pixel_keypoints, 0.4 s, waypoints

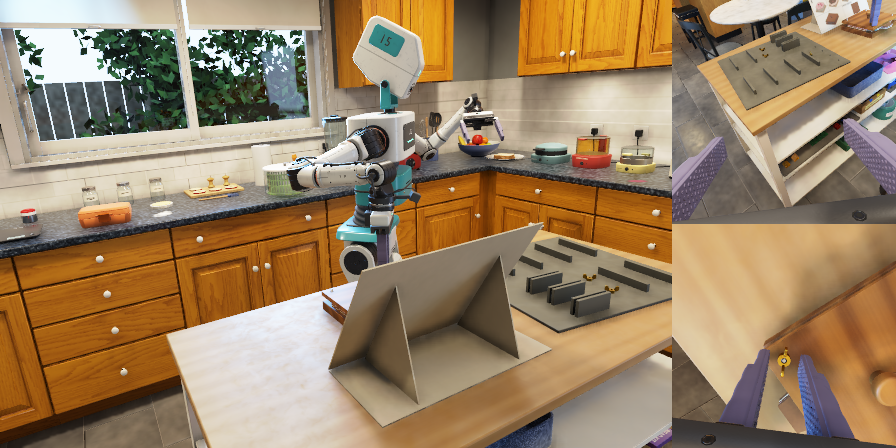R 128 120 1224, 6 96 28, -21 28 -94, 32. L 623 -358 1915, 0 72 -69, -99 7 8, 128. Base. Camera 535, -6 -96 -28

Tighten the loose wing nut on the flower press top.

R545501500546559503548572496
